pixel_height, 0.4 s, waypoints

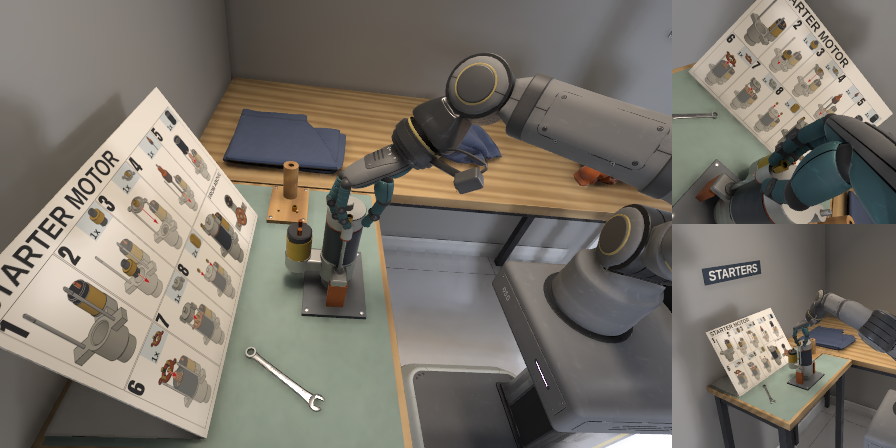R 67 320 359, 1 100 0, -100 1 2, 17, tips 13 27 104, 20 53 106, 7 60 108. Base. Camera 516, 8 68 73, 99 -12 0

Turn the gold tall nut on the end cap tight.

R339217195500501500495t500500500i500499499m498490496 B500500500
